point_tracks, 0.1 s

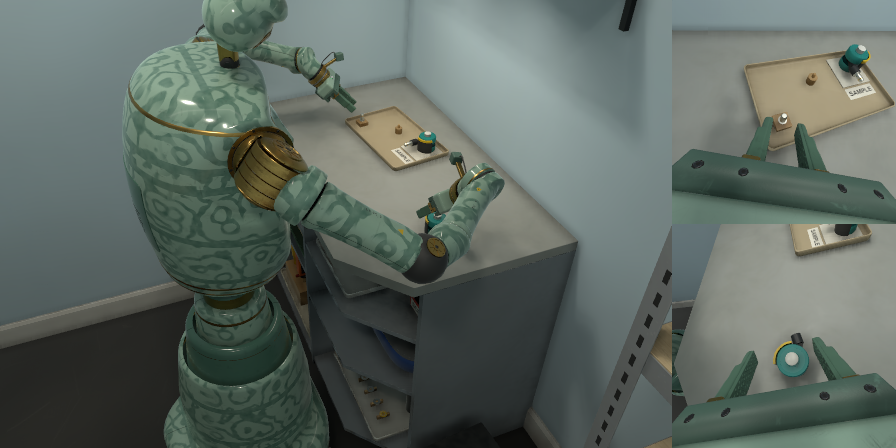R 243 -40 1531, -33 21 92, 86 -32 39, 77. L 48 -372 1959, 73 56 40, -6 63 -78, 31. Base. Camera 1790, -2 -78 -63
0: (460.1, 194.1, 1.421)
1: (418.6, 213.0, 1.512)
2: (450.5, 200.5, 1.550)
10: (322.2, 78.7, 1.912)
11: (350.2, 107.8, 1.939)
12: (350.8, 99.8, 1.979)
base: (0.000, 0.000, 0.000)

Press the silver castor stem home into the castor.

0: (458.0, 198.5, 1.437)
1: (417.2, 216.7, 1.529)
2: (449.0, 204.5, 1.566)
10: (326.4, 82.9, 1.916)
11: (354.7, 111.3, 1.945)
12: (354.8, 103.3, 1.985)
